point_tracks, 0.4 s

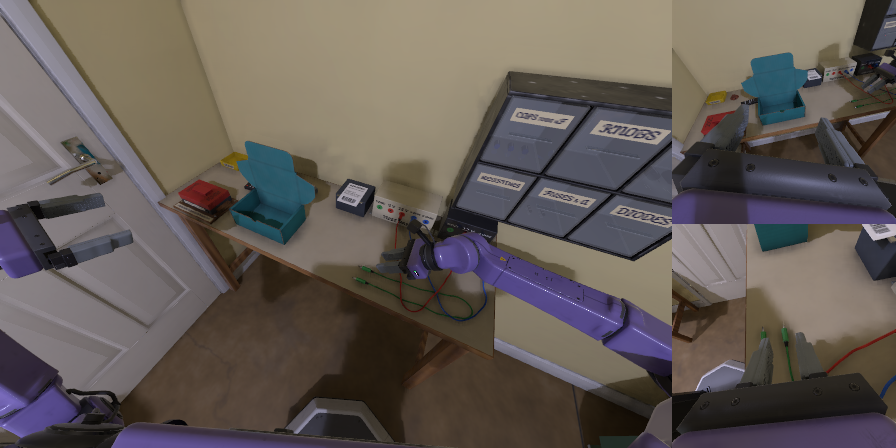R 136 106 632, -67 22 71, 45 -65 61, 34. L -409 -8 407, 54 -34 77, 73 65 -23, 94. Base. Camera 1387, 0 -69 -73
0: (424.7, 256.2, 0.546)
1: (380.8, 268.4, 0.615)
2: (386.9, 253.9, 0.648)
10: (-6.0, 246.2, 0.315)
11: (123.7, 239.4, 0.394)
12: (92.3, 198.6, 0.420)
base: (0.000, 0.000, 0.000)

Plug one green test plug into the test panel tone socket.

0: (423.4, 258.4, 0.553)
1: (380.2, 270.7, 0.622)
2: (386.0, 256.1, 0.655)
10: (-6.1, 246.3, 0.315)
11: (123.7, 239.4, 0.394)
12: (92.2, 198.6, 0.420)
